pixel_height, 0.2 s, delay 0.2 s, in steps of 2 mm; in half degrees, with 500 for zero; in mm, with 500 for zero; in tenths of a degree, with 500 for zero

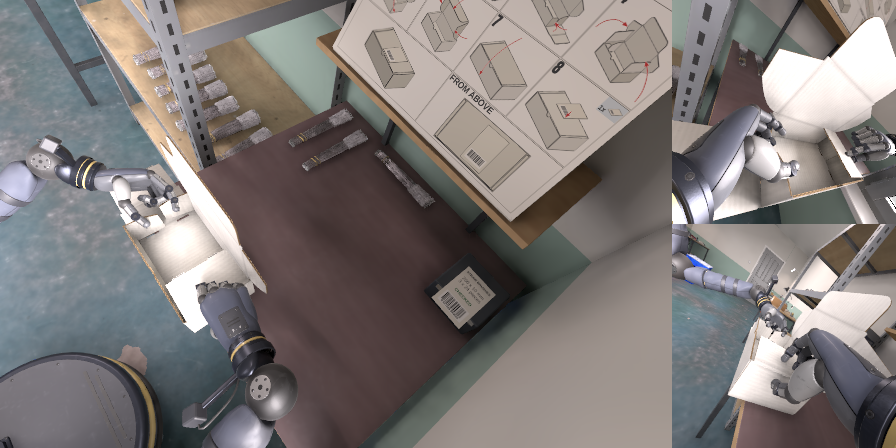R -144 668 178, -35 83 43, -43 -55 72, 18, tips 15 24 124, 15 71 125, 6 43 72, -10 40 64, -21 39 58. L -272 674 356, 62 29 -73, -75 -6 -66, 30, tips 15 -16 124, 15 -78 126, 6 -44 75, -10 -41 66, -21 -39 60. Base. Camera 1528, 11 88 46, 99 -13 0

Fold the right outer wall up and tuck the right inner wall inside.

R211301429500500500511t500493501i500507501m499500502r500500502l500500502 L160215422499500502503t495501500i497498499m500500500r500500500l500500500 B500500500
